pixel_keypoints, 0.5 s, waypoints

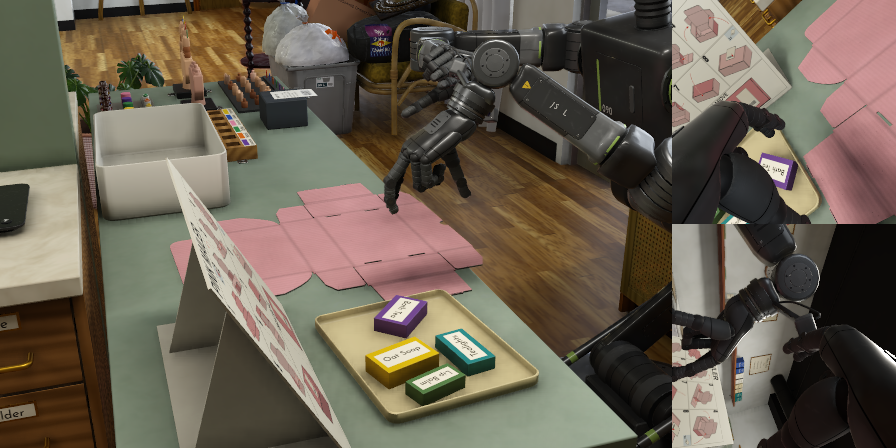R 145 -210 1401, -71 51 -49, 37 -32 -87, 96, tips 15 -12 123, 23 106 124, 6 106 125, -10 40 66, -22 39 60. L 142 -42 1303, 8 91 40, 97 -17 19, 96, tips 15 12 123, 23 -106 124, 6 -106 125, -10 -40 66, -22 -39 60. Base. Camera 636, -3 -92 -39

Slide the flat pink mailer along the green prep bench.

R532239548505336591470290608t500500500i500500500m500500500r500500500l500500500 L588347500t500500500i500500500m500500500r500500500l501500500 B500500500
